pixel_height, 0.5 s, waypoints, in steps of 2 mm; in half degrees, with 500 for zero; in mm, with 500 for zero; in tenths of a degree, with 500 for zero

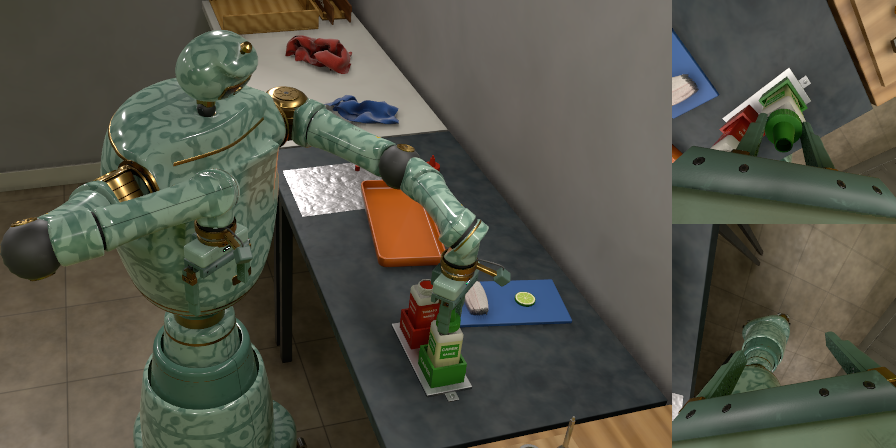R -175 928 1105, 0 100 0, -62 0 -79, 110. L 262 1057 1191, 0 100 -1, -54 -1 -84, 46. Base. Camera 2053, 2 57 82, 100 -4 0

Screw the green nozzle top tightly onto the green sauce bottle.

R218290563 L449319498500621499494 B500500500
